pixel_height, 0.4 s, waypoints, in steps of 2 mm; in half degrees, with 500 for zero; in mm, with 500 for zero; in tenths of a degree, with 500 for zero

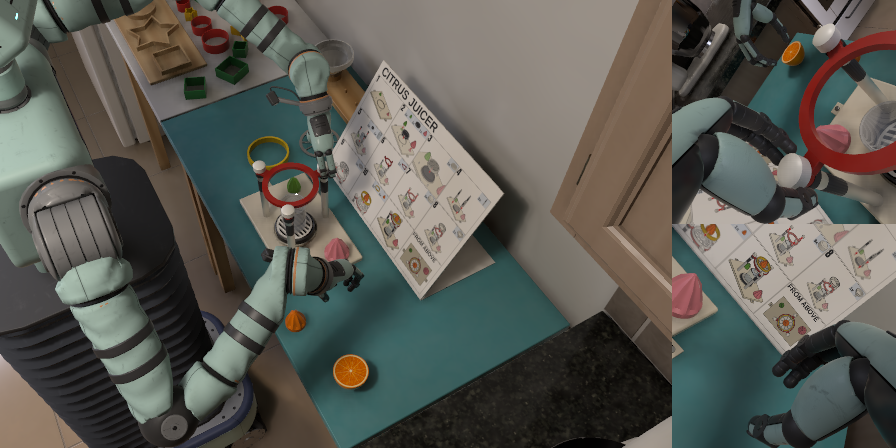R -5 1069 628, 0 100 1, 82 0 57, 37, tips 13 14 105, 18 64 105, 4 64 105. L -34 1018 893, 5 100 0, -32 1 95, 32, tips 12 -18 104, 18 -62 106, 3 -62 105. Base. Camera 1999, -1 81 59, 100 1 0

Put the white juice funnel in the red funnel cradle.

R336289465500500500501t500501499i500500500m500500500 L321163494501500501505t500504500i500498500m500499500
